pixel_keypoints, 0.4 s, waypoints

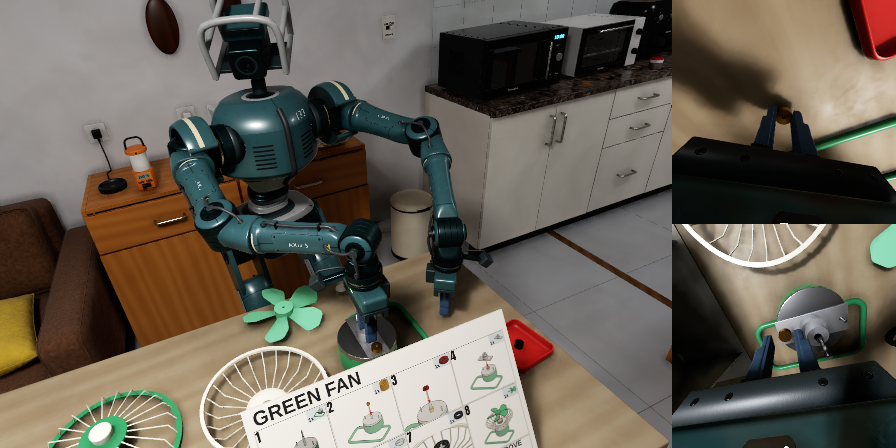R 61 206 850, 9 85 52, -32 -47 83, 28. L 261 196 1044, 9 85 52, -28 52 -81, 21. Base. Camera 759, -9 -85 -52

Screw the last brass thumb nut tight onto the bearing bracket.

R490601491502681498490662488 L601552482601618491597610476 B500500500
